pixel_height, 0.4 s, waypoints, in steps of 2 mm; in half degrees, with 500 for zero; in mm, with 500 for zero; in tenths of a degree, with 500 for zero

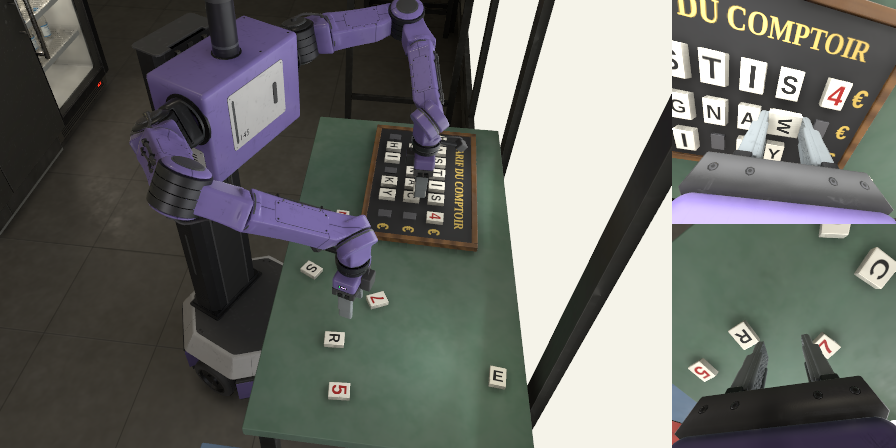R 38 1013 747, 0 100 0, 41 0 91, 48. L 227 1013 1123, 0 100 -1, -13 -1 -99, 42. Base. Camera 1896, 0 72 70, 100 -1 0

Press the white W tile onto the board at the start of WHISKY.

R346328442499484500500 L409160441501433500490 B500500500
